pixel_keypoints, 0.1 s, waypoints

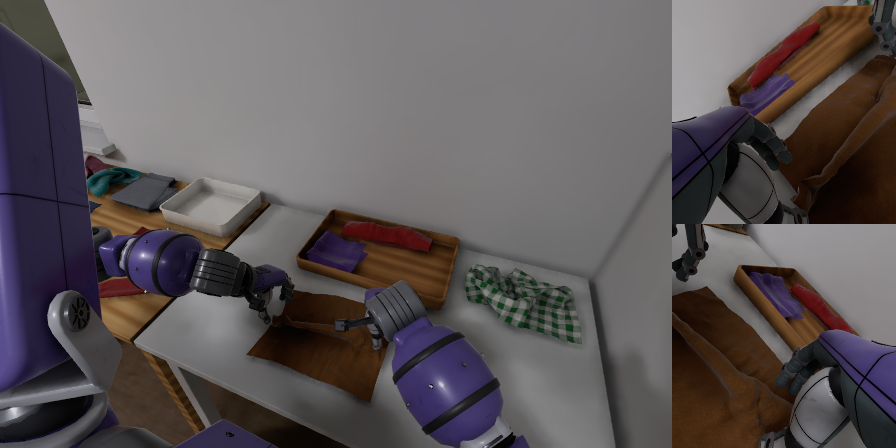R 80 216 715, 3 79 61, 0 -62 79, 50, tips 15 14 124, 24 79 125, 6 79 125, -10 41 66. L -131 183 770, 3 79 61, -50 54 -68, 50, tips 15 -15 125, 23 -79 126, 6 -80 125, -10 -41 66. Base. Camera 1468, -3 -79 -61

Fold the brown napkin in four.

R543601487544686483536638491t500499500i500500500m500499500r500501499 L427564497424637500447607494t500500500i500500500m500500500r500500500 B500500500
